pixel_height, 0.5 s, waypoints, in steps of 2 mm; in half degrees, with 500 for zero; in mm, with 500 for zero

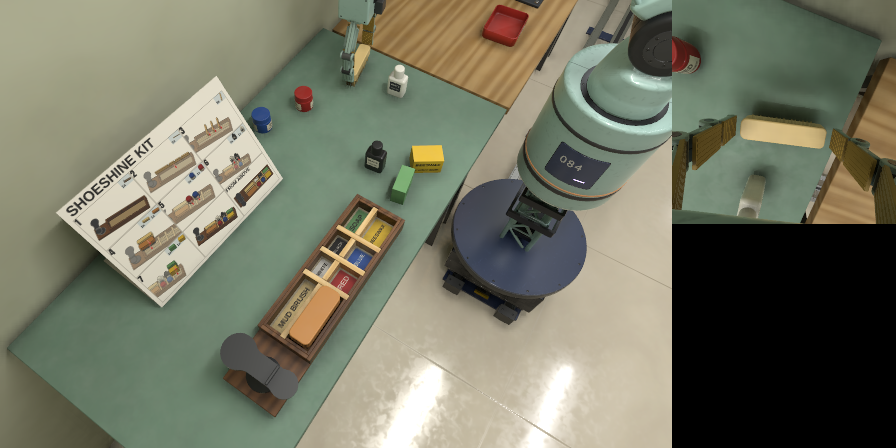R 63 943 1058, 0 100 0, 37 0 93, 148. Camera 1814, 0 88 48, 100 0 0

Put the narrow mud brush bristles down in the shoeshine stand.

R357057435499499500470
